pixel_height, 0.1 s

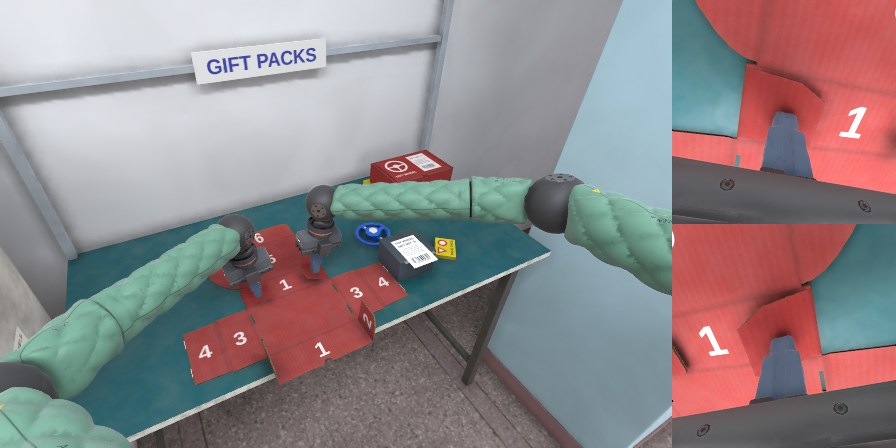R -51 739 763, -12 99 -7, 88 14 45, 0. L -199 753 687, 12 99 6, 88 -13 46, 0. Base. Camera 773, 0 61 79, 100 -1 0

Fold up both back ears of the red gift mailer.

R313271020500500500501 L257292016500500500500 B500500500
